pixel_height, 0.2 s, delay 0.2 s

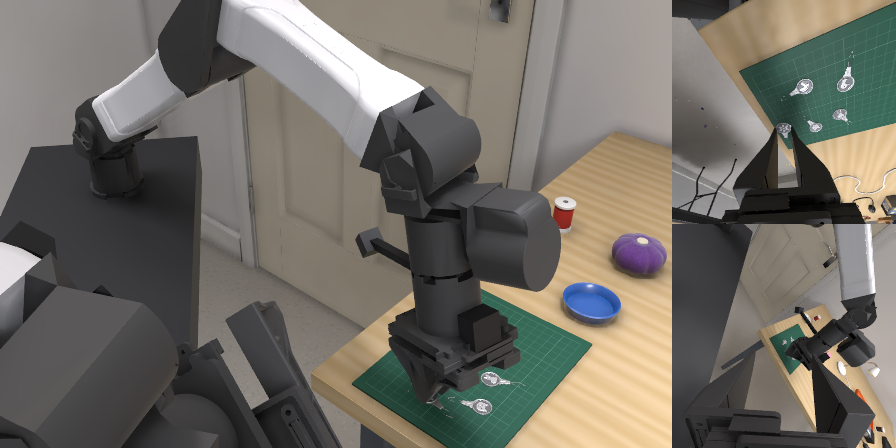R -76 337 357, 30 49 82, 81 -58 5, 75. L 88 520 485, 14 96 -23, 85 0 53, 19. Camera 557, 0 56 83, 100 0 0

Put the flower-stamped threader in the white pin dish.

R225339221 L433376041500500500490
